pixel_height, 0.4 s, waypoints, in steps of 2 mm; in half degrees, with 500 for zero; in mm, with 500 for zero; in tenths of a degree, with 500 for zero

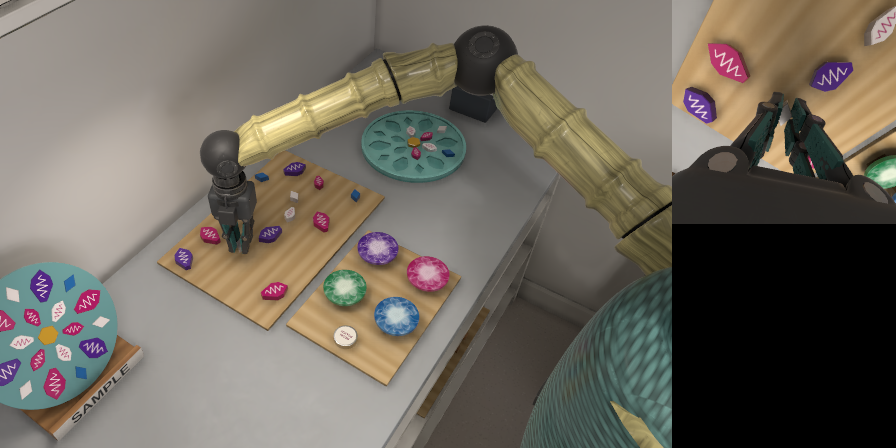R -198 963 840, 1 100 -1, 99 -1 -15, 14. Base. Camera 1823, 0 74 68, 100 0 0

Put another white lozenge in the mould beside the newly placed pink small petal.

R253221445500501500486 B500500500
